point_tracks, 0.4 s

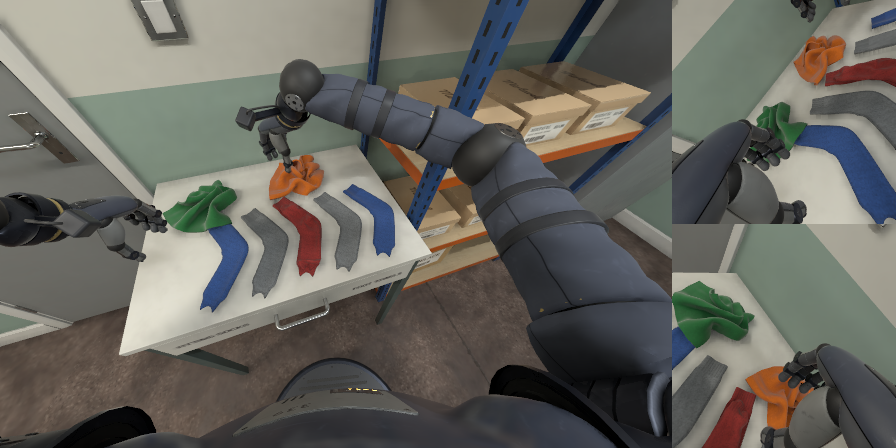R -141 -157 557, -2 61 79, -69 -58 43, 55, tips 15 12 125, 21 81 126, 4 81 125, -13 82 122, -28 85 109. L -365 33 438, 0 62 79, -7 78 -62, 50, tips 15 -14 125, 21 -79 126, 3 -79 125, -13 -80 122, -28 -82 109. Base. Head -5 52. Camera 1357, 0 -62 -79
0: (267.5, 111.4, 0.462)
1: (287.2, 167.0, 0.541)
2: (269.7, 153.1, 0.573)
3: (0.015, 0.012, 0.125)
4: (0.021, 0.081, 0.126)
5: (0.004, 0.081, 0.125)
6: (-0.013, 0.082, 0.122)
7: (-0.028, 0.085, 0.109)
10: (96.8, 195.8, 0.344)
11: (137.1, 255.3, 0.416)
12: (158.1, 225.5, 0.460)
13: (0.015, -0.014, 0.125)
14: (0.021, -0.079, 0.126)
15: (0.003, -0.079, 0.125)
16: (-0.013, -0.080, 0.122)
17: (-0.028, -0.082, 0.109)
base: (0.000, 0.000, 0.000)
head: (-0.088, 0.907)

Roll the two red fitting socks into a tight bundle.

0: (275.8, 132.5, 0.449)
1: (292.9, 187.5, 0.526)
2: (278.3, 169.4, 0.564)
3: (0.015, 0.010, 0.125)
4: (0.021, 0.083, 0.126)
5: (0.004, 0.083, 0.125)
6: (-0.013, 0.084, 0.122)
7: (-0.028, 0.086, 0.109)
10: (96.8, 195.7, 0.343)
11: (137.2, 255.3, 0.416)
12: (158.2, 225.5, 0.459)
13: (0.015, -0.013, 0.125)
head: (-0.086, 0.907)
